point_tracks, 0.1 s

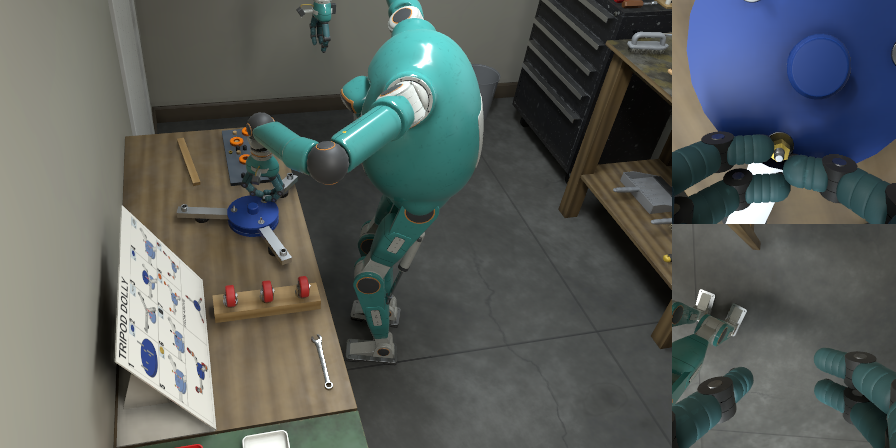R -51 -598 2163, -5 75 66, -35 -63 69, 40, tips 0 -29 145, 12 28 146, -12 28 146. L -201 -73 1813, -5 75 66, -98 -17 12, 0, tips 0 9 128, 12 -14 131, -12 -3 128. Base. Camera 1187, 5 -75 -66
0: (321.0, 7.8, 2.085)
1: (322.7, 46.8, 2.142)
2: (316.7, 38.9, 2.184)
3: (0.000, -0.029, 0.145)
4: (0.012, 0.028, 0.146)
5: (-0.012, 0.028, 0.146)
10: (261.4, 162.0, 1.733)
11: (259.2, 196.3, 1.814)
12: (266.1, 197.5, 1.812)
13: (0.000, 0.009, 0.128)
14: (0.012, -0.014, 0.131)
15: (-0.012, -0.003, 0.128)
base: (0.000, 0.000, 0.000)

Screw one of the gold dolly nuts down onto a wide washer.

0: (321.0, 7.7, 2.084)
1: (322.7, 46.7, 2.142)
2: (316.7, 38.9, 2.184)
4: (0.012, 0.027, 0.146)
10: (262.1, 162.5, 1.732)
11: (260.9, 195.8, 1.816)
12: (266.1, 199.0, 1.807)
13: (0.000, 0.003, 0.125)
14: (0.012, -0.006, 0.128)
15: (-0.012, -0.002, 0.127)
